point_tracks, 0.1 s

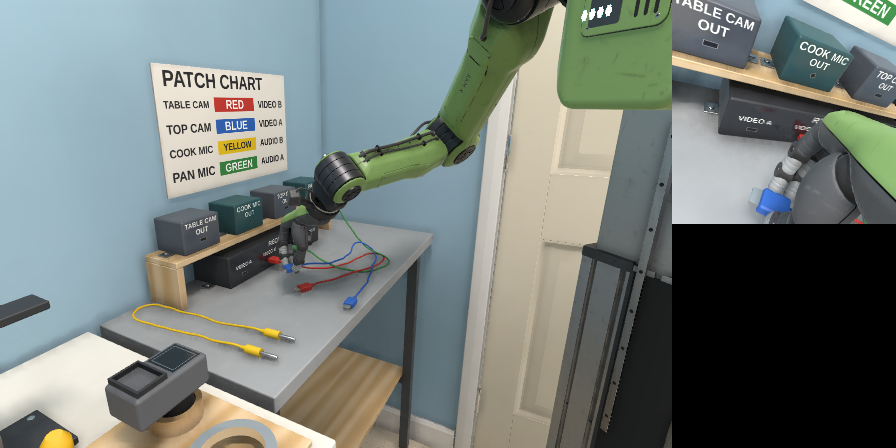R -88 78 788, -14 96 25, -52 -29 80, 15, tips 15 30 124, 24 60 125, 7 62 125, -10 42 56. Base. Camera 1174, -1 -96 -29
0: (298.0, 203.9, 0.758)
1: (295.1, 265.3, 0.774)
2: (287.5, 258.8, 0.803)
3: (0.015, 0.030, 0.124)
4: (0.024, 0.060, 0.125)
5: (0.007, 0.062, 0.125)
6: (-0.010, 0.042, 0.056)
base: (0.000, 0.000, 0.000)

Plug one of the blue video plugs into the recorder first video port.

0: (293.8, 203.2, 0.764)
1: (288.6, 262.4, 0.788)
2: (285.8, 258.6, 0.805)
3: (0.017, 0.045, 0.120)
4: (0.022, 0.051, 0.122)
5: (0.006, 0.056, 0.123)
